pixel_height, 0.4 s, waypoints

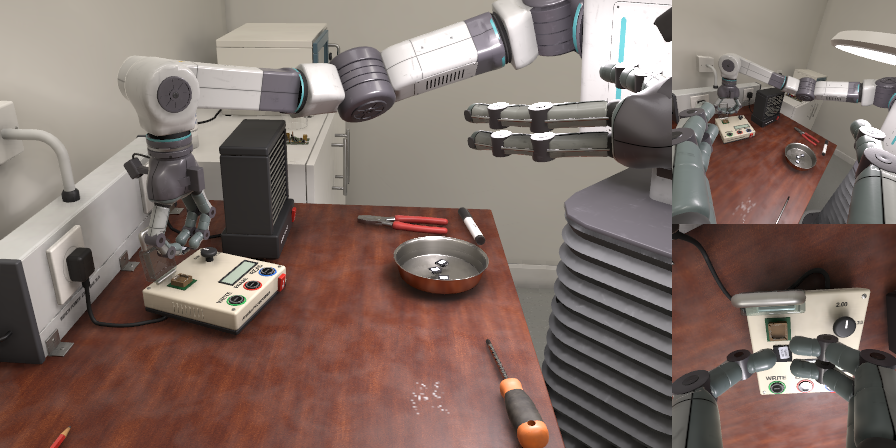R -225 413 806, 0 100 0, 40 0 92, 11, tips 0 -15 129, 12 13 130, -12 13 130. L 180 124 515, -47 7 88, 86 -20 48, 126, tips 0 75 145, 12 -74 147, -12 -74 147. Camera 508, 0 42 91, 100 1 0

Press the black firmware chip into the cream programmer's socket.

R181272060500501500489t500504498i500496498m500495497 L552098384
